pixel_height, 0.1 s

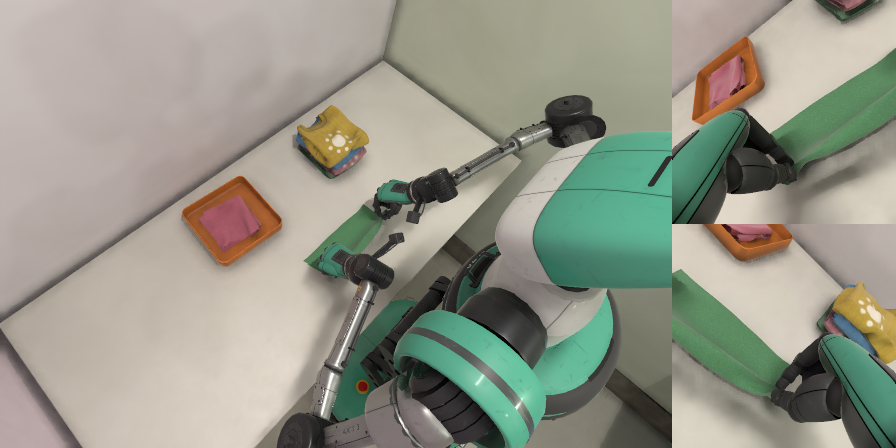R 223 930 522, 2 100 -9, -84 6 54, 0, tips 16 43 124, 16 58 125, 7 45 63, -10 43 56, -22 42 51. L 102 931 363, 10 99 0, 73 -7 -68, 0, tips 14 -42 126, 16 -55 127, 7 -45 63, -10 -43 56, -22 -42 51. Base. Camera 992, 9 88 46, 100 -10 0

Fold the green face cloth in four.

R384218049500500499500t503529484i506472486m500500500r500500500l500500500 L341271049t505462482i507535482m500500500r500501500l500500500
